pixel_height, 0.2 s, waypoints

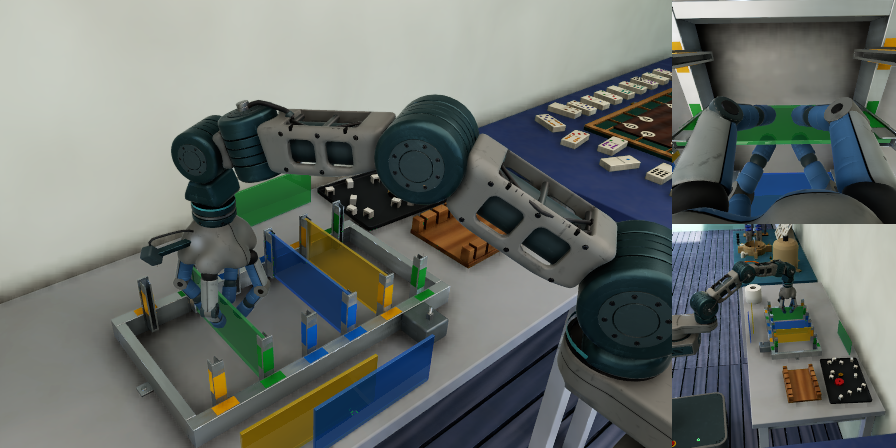R -155 603 711, 0 100 1, 12 -1 99, 33, tips 0 -26 157, 25 0 157, 0 26 157, -27 0 157. Base. Camera 692, 1 54 84, 100 -2 0

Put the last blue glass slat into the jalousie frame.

R222298101500500500497t500502500i499500500m500498500r503500500 B500500500
